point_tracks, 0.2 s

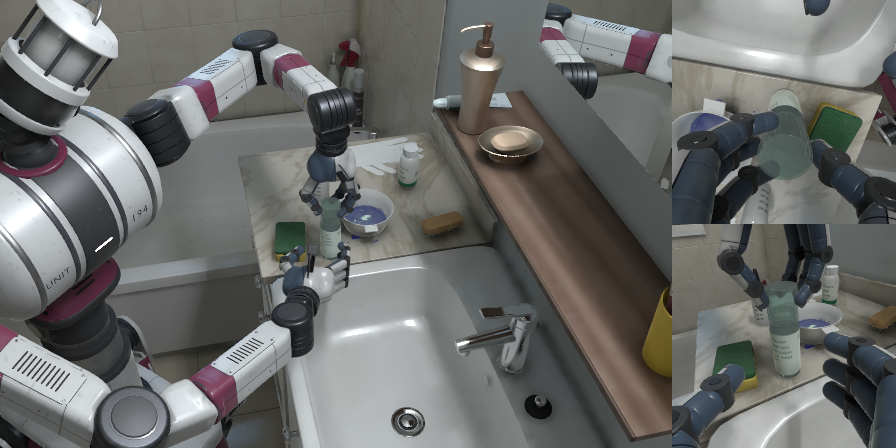R -32 61 1364, 17 -49 86, 98 13 -12, 65, tips 0 -42 145, 23 40 146, 0 40 146, -23 40 146. L -10 -37 1422, -1 73 68, -95 21 -23, 35, tips 0 28 144, 23 -13 146, 0 -25 146, -23 -9 146. Camera 1084, 1 -73 -68
0: (306.1, 289.3, 1.261)
1: (297.6, 251.3, 1.369)
2: (340.2, 257.3, 1.359)
3: (0.000, -0.042, 0.145)
4: (0.023, 0.040, 0.146)
5: (0.000, 0.040, 0.146)
6: (-0.023, 0.040, 0.146)
10: (330.3, 158.0, 1.340)
11: (317.1, 207.5, 1.416)
12: (342.8, 202.1, 1.428)
13: (0.000, 0.028, 0.144)
14: (0.023, -0.013, 0.146)
15: (0.000, -0.025, 0.146)
16: (-0.023, -0.009, 0.146)

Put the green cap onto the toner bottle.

0: (306.5, 289.3, 1.262)
1: (297.9, 251.3, 1.370)
2: (340.7, 257.4, 1.359)
3: (0.000, -0.043, 0.145)
4: (0.023, 0.041, 0.146)
5: (0.000, 0.041, 0.146)
6: (-0.023, 0.041, 0.146)
10: (330.7, 160.1, 1.343)
11: (320.2, 206.2, 1.426)
12: (339.7, 207.0, 1.425)
13: (0.000, -0.005, 0.130)
14: (0.023, 0.002, 0.139)
15: (0.000, -0.004, 0.139)
16: (-0.023, 0.006, 0.139)
